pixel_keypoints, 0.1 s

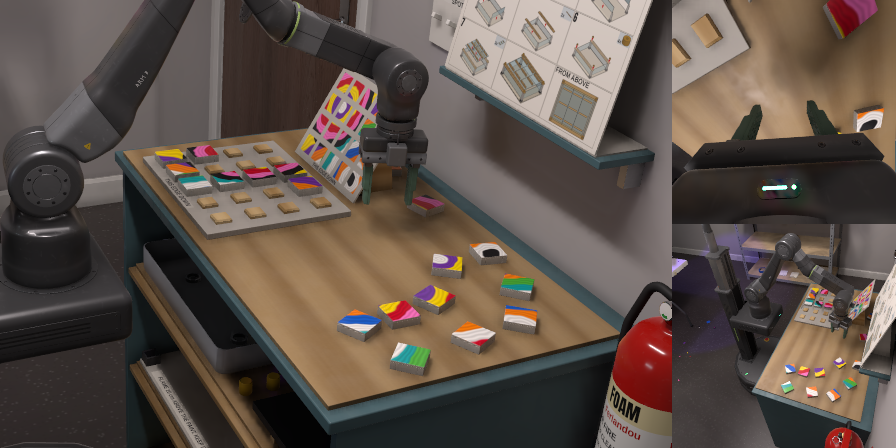R 90 -48 1924, -8 89 45, 99 2 14, 64. Base. Camera 905, 7 -89 -45

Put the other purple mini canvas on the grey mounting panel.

R582385481551478484599482480 B500500500
